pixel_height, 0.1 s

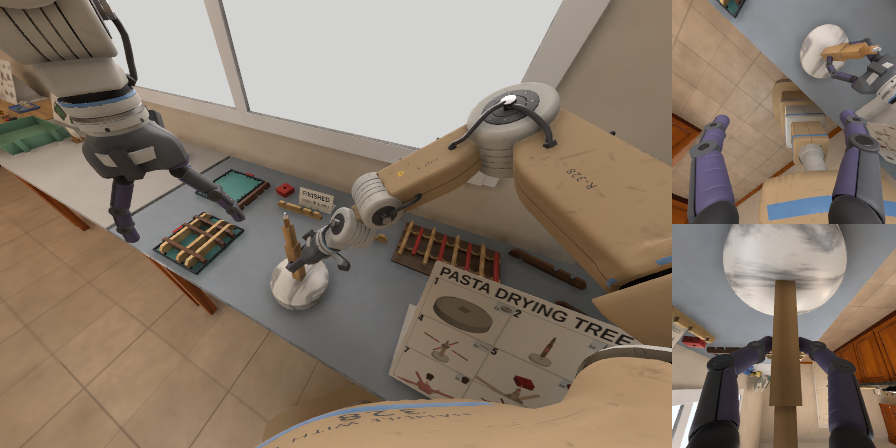R -104 484 348, -57 77 27, -45 -2 -89, 21, tips 0 -18 145, 0 19 146. L -227 243 237, 0 100 0, 96 0 29, 126, tips 0 75 146, 0 -74 147. Base. Camera 615, 0 72 70, 100 0 0

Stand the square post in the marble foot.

R296258127500500500485t500530484i500453467 L185223372 B500500500
